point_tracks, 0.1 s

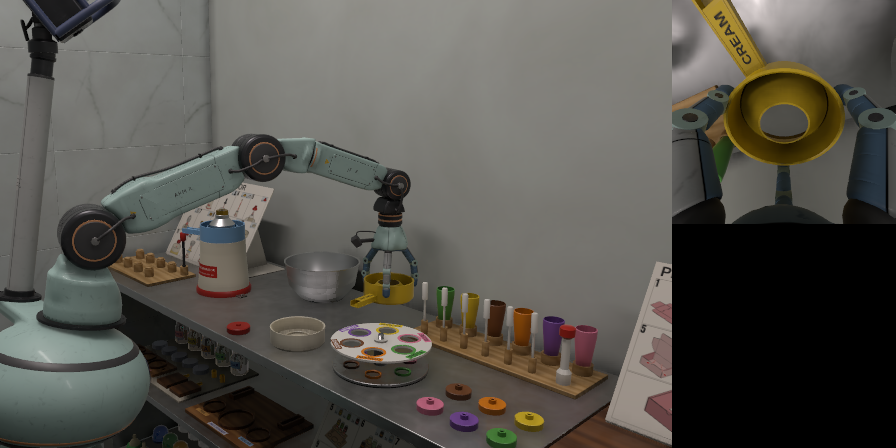R 132 148 1621, 0 98 21, 16 -20 97, 118, tips 0 -67 148, 58 33 148, -59 33 148. Base. Camera 567, 1 -98 -20
0: (388.8, 235.4, 1.596)
1: (385.3, 290.6, 1.554)
2: (390.0, 274.5, 1.688)
3: (0.000, -0.067, 0.148)
4: (0.058, 0.033, 0.148)
5: (-0.059, 0.033, 0.148)
base: (0.000, 0.000, 0.000)

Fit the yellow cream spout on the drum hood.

0: (375.6, 218.6, 1.605)
1: (374.6, 272.3, 1.569)
2: (374.4, 259.1, 1.690)
3: (0.000, -0.041, 0.149)
4: (0.021, 0.012, 0.145)
5: (-0.021, 0.013, 0.146)
